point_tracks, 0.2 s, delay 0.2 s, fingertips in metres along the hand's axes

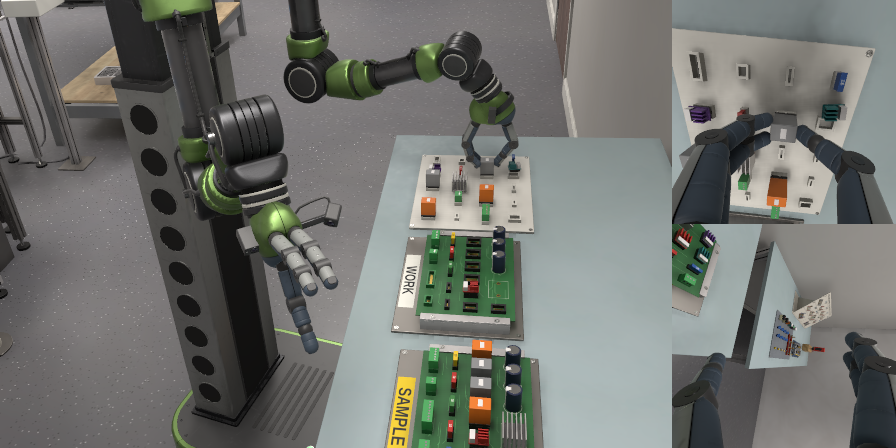R -26 100 824, 40 77 -49, 9 -57 -82, 126, tips 0 -75 146, 12 74 147, -12 74 147. L 319 -137 1534, 4 83 55, 98 7 -17, 24, tips 0 20 145, 12 -20 146, -12 -20 146. Base. Camera 787, -8 -84 -54
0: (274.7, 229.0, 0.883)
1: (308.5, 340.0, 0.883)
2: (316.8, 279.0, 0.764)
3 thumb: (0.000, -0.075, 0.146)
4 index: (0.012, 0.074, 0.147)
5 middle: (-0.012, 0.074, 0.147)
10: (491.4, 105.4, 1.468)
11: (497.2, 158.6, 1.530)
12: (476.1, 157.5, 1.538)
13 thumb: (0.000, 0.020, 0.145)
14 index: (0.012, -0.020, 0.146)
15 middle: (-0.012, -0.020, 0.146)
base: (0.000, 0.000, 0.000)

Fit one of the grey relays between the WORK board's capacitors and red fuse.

0: (274.5, 228.8, 0.883)
1: (308.3, 339.8, 0.883)
2: (316.6, 278.8, 0.764)
10: (491.7, 94.4, 1.449)
11: (494.0, 148.6, 1.513)
12: (479.9, 147.9, 1.517)
13 thumb: (0.000, 0.012, 0.143)
14 index: (0.012, -0.014, 0.145)
15 middle: (-0.012, -0.015, 0.145)
